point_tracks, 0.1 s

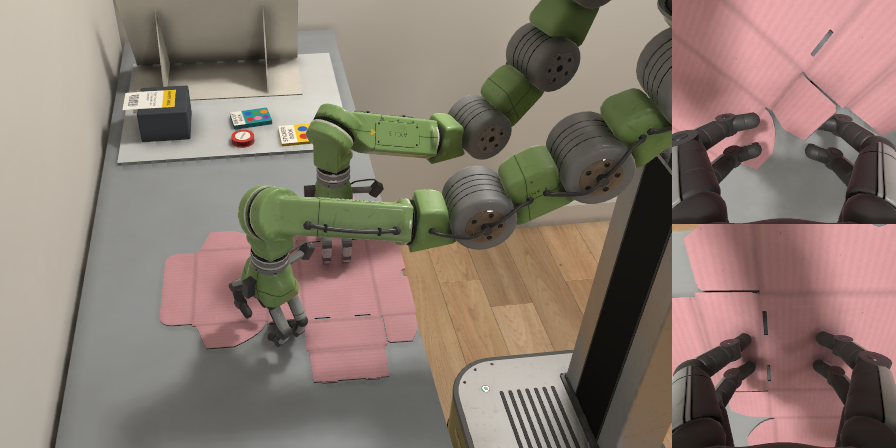R -6 36 1488, -1 78 63, 12 63 -77, 71, tips 18 -43 145, 18 43 145, -18 43 145, -18 -43 145. L -113 166 1307, -7 72 69, 68 54 -49, 48, tips 19 32 131, 18 -32 131, -18 -32 131, -18 32 131. Base. Camera 987, 0 -77 -63
0: (332.2, 191.2, 1.413)
1: (329.3, 226.8, 1.523)
2: (334.8, 257.4, 1.454)
3: (0.018, -0.043, 0.145)
4: (0.018, 0.043, 0.145)
5: (-0.018, 0.043, 0.145)
6: (-0.018, -0.043, 0.145)
10: (268.6, 273.8, 1.224)
11: (280.6, 334.8, 1.290)
12: (254.7, 310.1, 1.324)
13: (0.019, 0.032, 0.131)
14: (0.018, -0.032, 0.131)
15: (-0.018, -0.032, 0.131)
16: (-0.018, 0.032, 0.131)
base: (0.000, 0.000, 0.000)

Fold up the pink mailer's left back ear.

0: (332.6, 194.9, 1.418)
1: (330.0, 229.8, 1.529)
2: (335.7, 260.8, 1.459)
3: (0.018, -0.044, 0.145)
4: (0.018, 0.044, 0.146)
5: (-0.018, 0.044, 0.144)
6: (-0.018, -0.037, 0.145)
10: (270.6, 250.0, 1.241)
11: (280.1, 311.0, 1.308)
12: (259.9, 284.3, 1.346)
13: (0.018, 0.032, 0.130)
15: (-0.018, -0.033, 0.131)
16: (-0.018, 0.032, 0.130)
